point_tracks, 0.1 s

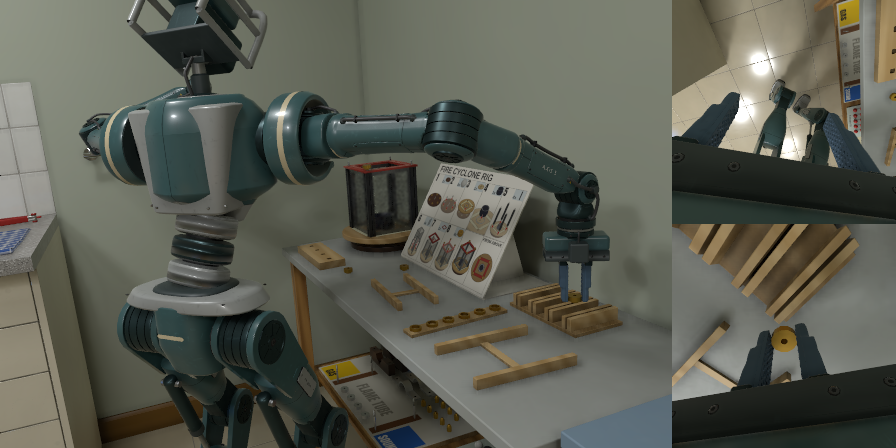R 458 135 1087, 8 97 23, 97 -3 -23, 25. L -359 -172 1604, 8 97 23, 99 -4 -15, 91. Base. Camera 1251, -8 -97 -23
0: (574.3, 233.0, 1.060)
1: (561.1, 293.4, 1.092)
2: (586.2, 293.4, 1.082)
10: (202.6, 119.3, 1.576)
11: (227.0, 161.0, 1.596)
12: (189.7, 163.3, 1.612)
base: (0.000, 0.000, 0.000)

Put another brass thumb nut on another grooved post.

0: (549.4, 220.5, 1.097)
1: (543.5, 279.2, 1.127)
2: (554.3, 279.2, 1.122)
